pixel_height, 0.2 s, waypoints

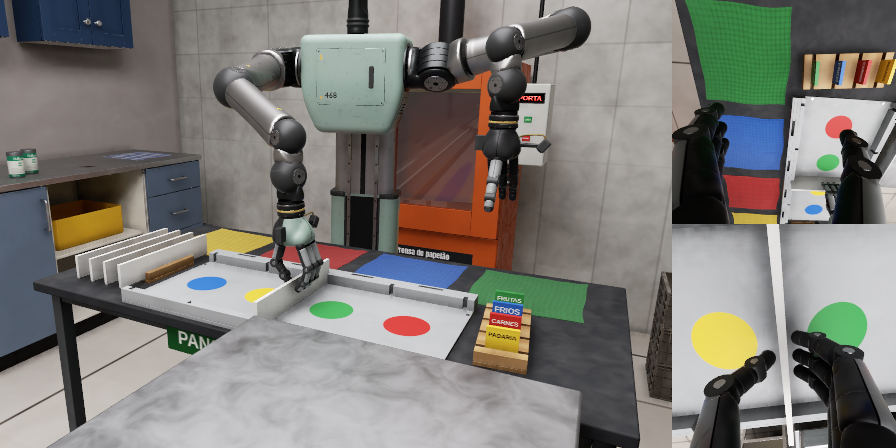R -84 408 1087, 6 100 -2, 90 -6 -44, 19, tips 0 -19 145, 23 17 146, 0 18 147, -23 18 146. L 345 222 1104, -1 100 0, -46 -1 -89, 126, tips 0 76 145, 23 -74 147, 0 -74 147, -23 -74 147. Base. Camera 460, 0 25 97, 100 -1 0

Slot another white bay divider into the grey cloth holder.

R295276061500500500501t500499500i500501500m500501500r500500500 L495197238500500500500 B500500500
